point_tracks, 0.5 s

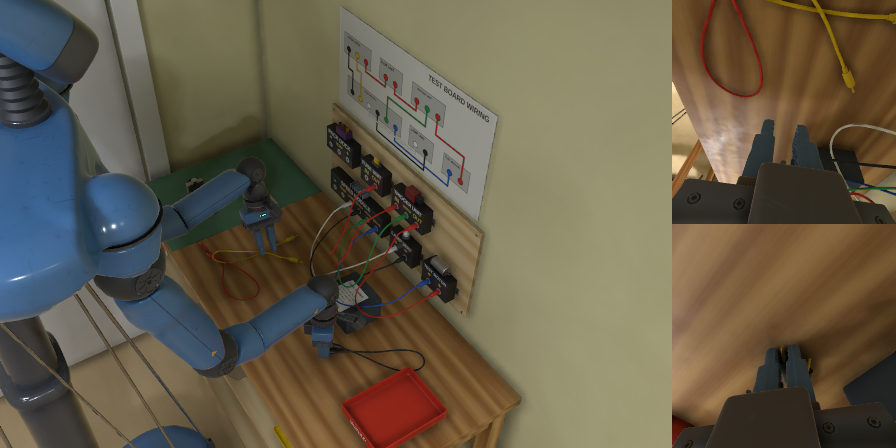R -30 316 1757, 0 73 68, 5 -68 73, 11. L -184 62 1873, 14 88 46, 88 -32 35, 22. Base. Camera 1437, 0 -73 -68
0: (322.3, 318.4, 1.676)
1: (322.5, 354.1, 1.746)
2: (323.3, 344.1, 1.768)
10: (257.7, 206.5, 1.818)
11: (273.3, 243.7, 1.881)
12: (258.8, 249.0, 1.866)
base: (0.000, 0.000, 0.000)

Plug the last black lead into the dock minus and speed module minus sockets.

0: (322.3, 311.2, 1.658)
1: (322.6, 345.8, 1.732)
2: (323.1, 339.3, 1.747)
10: (257.7, 206.5, 1.818)
11: (273.3, 243.8, 1.880)
12: (258.8, 249.0, 1.865)
